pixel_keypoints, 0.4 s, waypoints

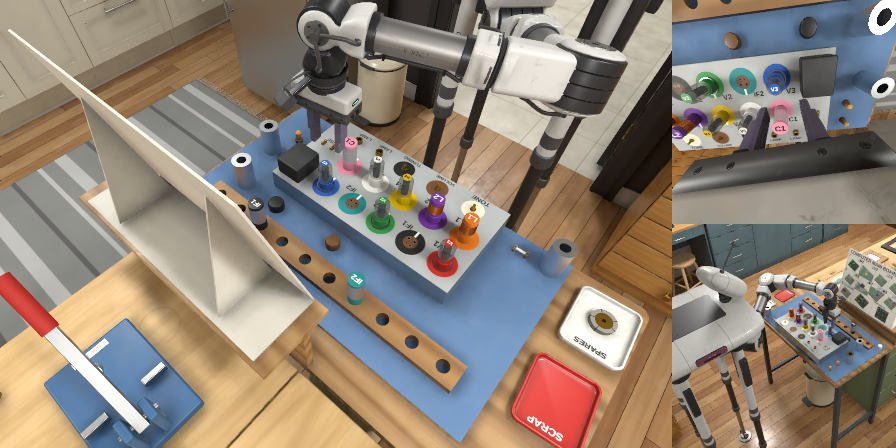R -15 -155 797, 0 59 80, -83 -45 34, 43. Base. Camera 1572, 0 -59 -80

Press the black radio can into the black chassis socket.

R406382475430468476407443481 B500500500
